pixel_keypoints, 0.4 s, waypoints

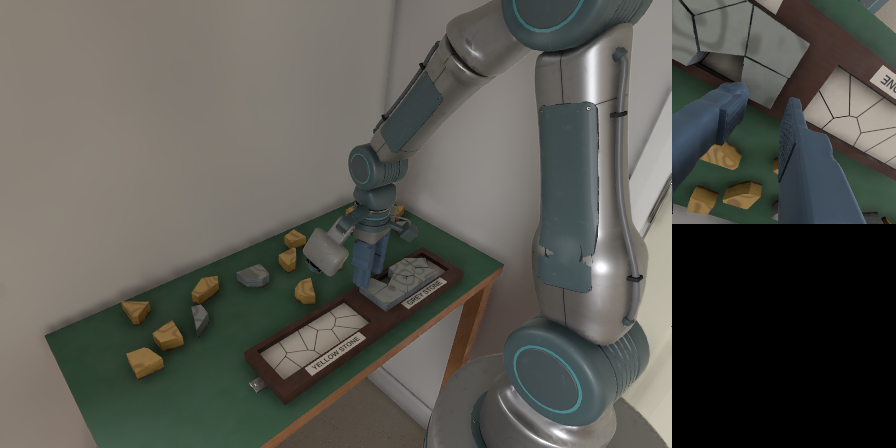R 52 107 881, -7 83 55, -55 43 -72, 34. Base. Camera 643, 5 -83 -55

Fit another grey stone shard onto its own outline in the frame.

R457499468465573464440589464 B500500500
